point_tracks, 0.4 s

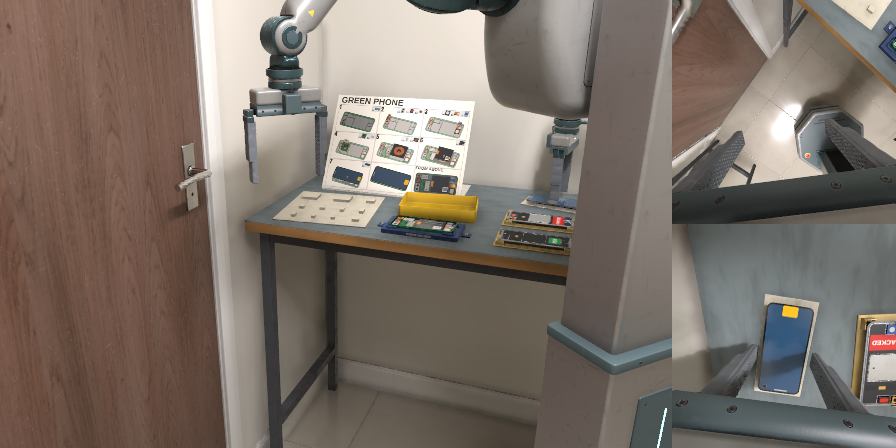R 616 -90 1696, 1 94 34, -54 29 -79, 84. L -96 -102 1217, 0 94 34, 91 -14 39, 128. Base. Camera 534, 0 -94 -34
0: (563.2, 147.9, 1.655)
1: (562.6, 185.9, 1.738)
2: (553.1, 195.3, 1.655)
10: (284.9, 110.9, 1.177)
11: (321.0, 167.5, 1.246)
12: (250.9, 175.8, 1.188)
base: (0.000, 0.000, 0.000)

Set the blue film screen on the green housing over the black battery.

0: (562.2, 154.2, 1.662)
1: (561.7, 191.8, 1.744)
2: (552.2, 201.5, 1.661)
10: (284.8, 110.9, 1.177)
11: (321.0, 167.6, 1.246)
12: (250.8, 175.9, 1.188)
